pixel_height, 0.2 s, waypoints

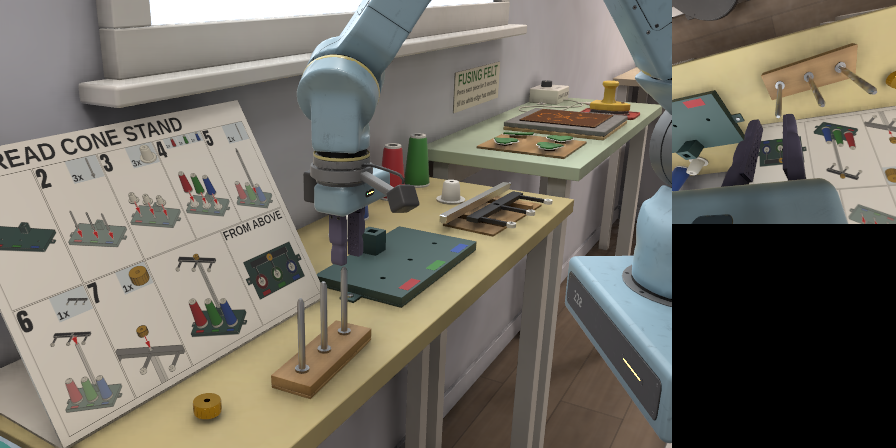R 5 297 767, 0 100 0, -55 0 -84, 25. Camera 420, 0 32 95, 100 1 0

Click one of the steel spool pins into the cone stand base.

R340269100500499500499
